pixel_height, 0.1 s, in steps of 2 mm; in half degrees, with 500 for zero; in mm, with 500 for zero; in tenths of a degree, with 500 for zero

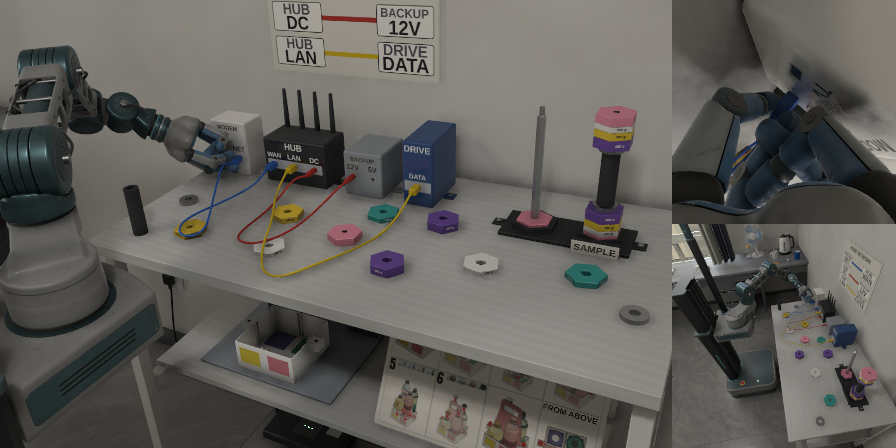R -274 588 1462, 87 50 6, 50 -85 -18, 0, tips 0 -20 160, -23 0 90, 0 -17 118, 9 0 141. Base. Camera 1442, -3 47 88, 100 7 0

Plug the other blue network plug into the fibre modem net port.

R235157426501500500500t500530482i499500508m500492485r490500509 B500500500
